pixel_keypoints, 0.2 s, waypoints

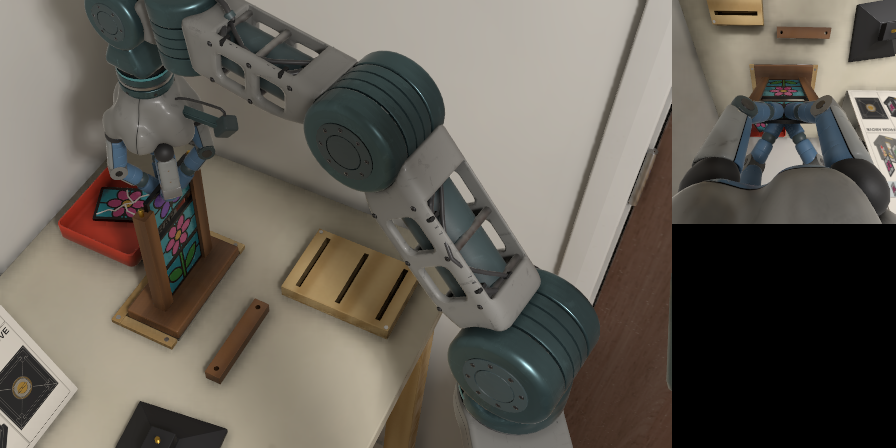R -205 -52 1131, -1 64 77, -95 24 -22, 9, tips 0 -14 156, 14 0 156, 0 14 156, -14 0 156. Base. Camera 1064, 1 -63 -77

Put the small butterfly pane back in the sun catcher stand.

R318337508339440507323447508t500509495i487497493m500487493r515497491 B500500500
